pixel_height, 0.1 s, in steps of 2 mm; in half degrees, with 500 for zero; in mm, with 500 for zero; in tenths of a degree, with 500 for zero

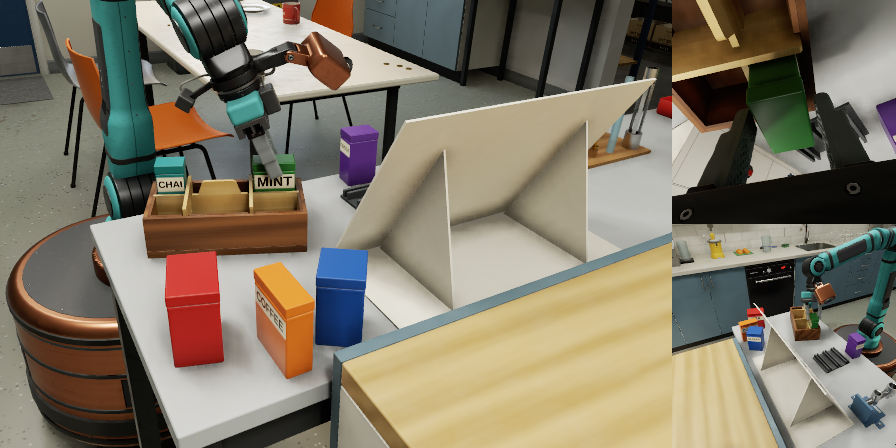R -85 378 855, 36 93 6, -15 -1 99, 46. Base. Camera 1334, 2 49 87, 100 -3 0

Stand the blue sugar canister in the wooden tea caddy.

R265146492500500500500
